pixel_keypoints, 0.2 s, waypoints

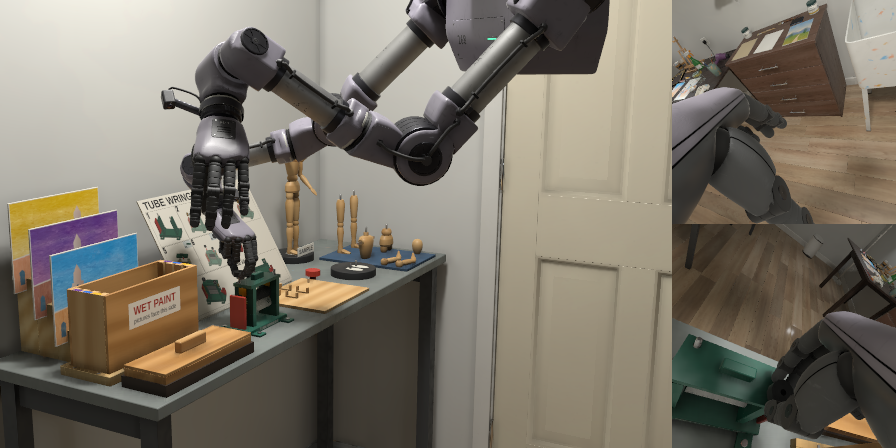R -206 101 1884, 0 98 20, 73 14 -67, 18, tips 16 29 124, 22 62 125, 5 63 126, -12 43 56, -28 40 51. L -190 -18 1245, -12 98 18, -15 -20 97, 96, tips 15 12 123, 26 -105 124, 5 -106 125, -16 -106 122, -40 -102 103. Base. Camera 601, 0 -98 -20

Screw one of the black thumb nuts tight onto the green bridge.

R403488500401568497408571503t501514496i500494497m500492497r500500500l500500500 L375356500t500500500 B500500500
